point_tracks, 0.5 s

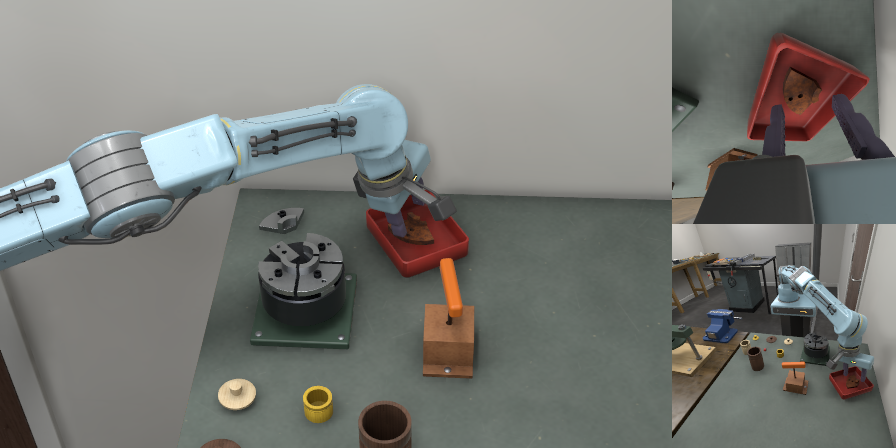R 86 1 1500, 24 65 72, 48 -72 50, 48. Camera 1058, -5 -74 -68
0: (380.9, 162.0, 1.413)
1: (387.9, 242.6, 1.483)
2: (410.9, 205.7, 1.517)

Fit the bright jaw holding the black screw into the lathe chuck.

0: (333.7, 138.8, 1.416)
1: (332.1, 212.5, 1.500)
2: (377.7, 190.7, 1.506)
